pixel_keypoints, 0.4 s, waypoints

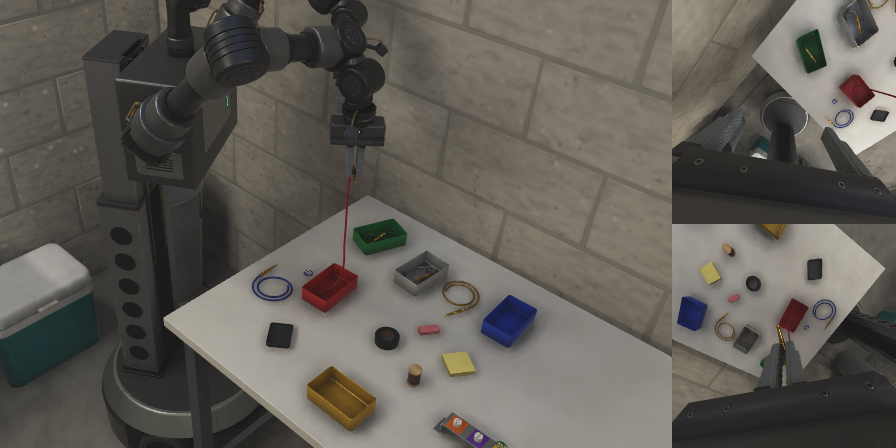R 38 -115 1515, -6 81 59, -100 -3 -6, 7. L 20 -322 1807, -6 80 59, -17 58 -80, 110. Base. Camera 1191, 6 -81 -59

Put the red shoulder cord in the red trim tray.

R518396515519467515510467515 L510244500 B500500500
